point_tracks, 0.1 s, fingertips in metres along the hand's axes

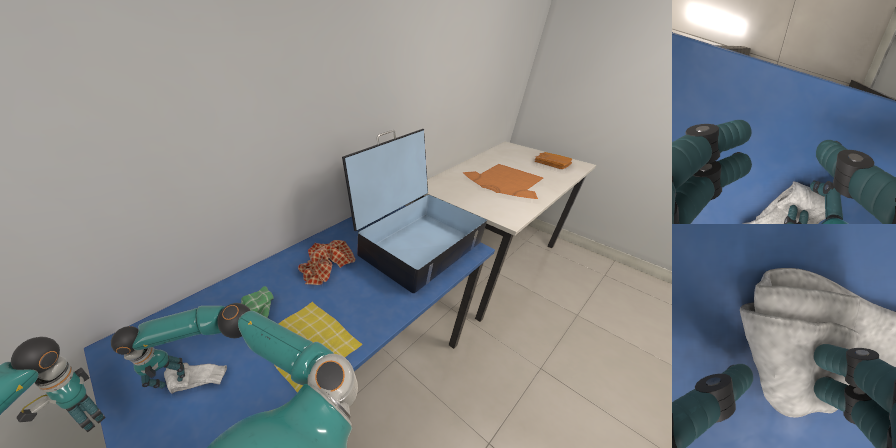R -528 495 1026, 19 76 62, 88 -41 24, 38, tips 0 -28 145, 12 27 146, -12 27 146. L -600 458 780, 1 83 56, -81 -32 49, 40, tips 0 29 146, 12 -28 146, -12 -28 146. Base. Camera 1011, -1 -83 -56
0: (148.6, 359.8, 0.952)
1: (160.0, 383.2, 1.019)
2: (178.3, 373.6, 1.033)
3 thumb: (0.000, -0.028, 0.145)
4 index: (0.012, 0.027, 0.146)
5 middle: (-0.012, 0.027, 0.146)
10: (63.2, 385.3, 0.713)
11: (82.1, 404.7, 0.795)
12: (93.0, 419.8, 0.766)
13 thumb: (0.000, 0.029, 0.146)
14 index: (0.012, -0.028, 0.146)
15 middle: (-0.012, -0.028, 0.146)
base: (0.000, 0.000, 0.000)

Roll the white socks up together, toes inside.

0: (149.7, 361.5, 0.957)
1: (160.8, 384.8, 1.024)
2: (179.1, 375.2, 1.039)
3 thumb: (0.000, -0.029, 0.145)
4 index: (0.012, 0.028, 0.146)
5 middle: (-0.012, 0.028, 0.146)
10: (63.2, 385.2, 0.713)
11: (82.1, 404.6, 0.795)
12: (93.0, 419.7, 0.766)
13 thumb: (0.000, 0.030, 0.145)
14 index: (0.012, -0.029, 0.146)
15 middle: (-0.012, -0.029, 0.146)
